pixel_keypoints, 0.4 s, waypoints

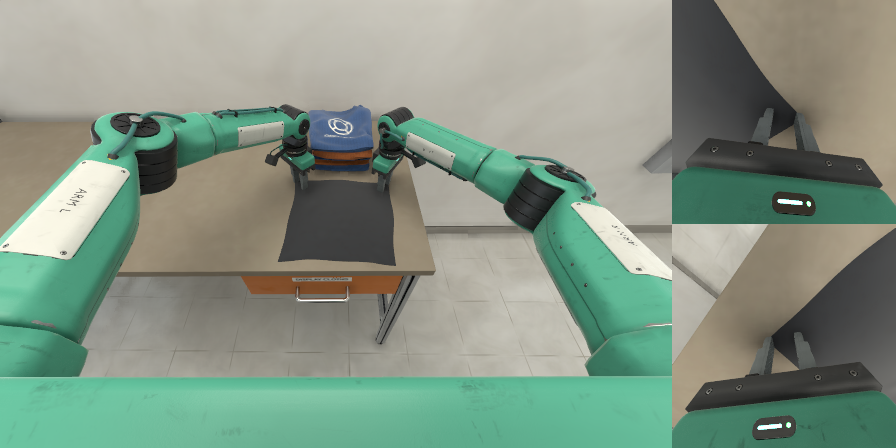R 151 -125 850, -1 61 79, -57 65 -50, 31. L -113 -134 857, 0 61 79, -67 -59 45, 32. Base. Head 0 52. Camera 1407, 0 -61 -79

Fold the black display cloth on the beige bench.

R552395502549436499543446505 L459391502460433499468443504 B500500500
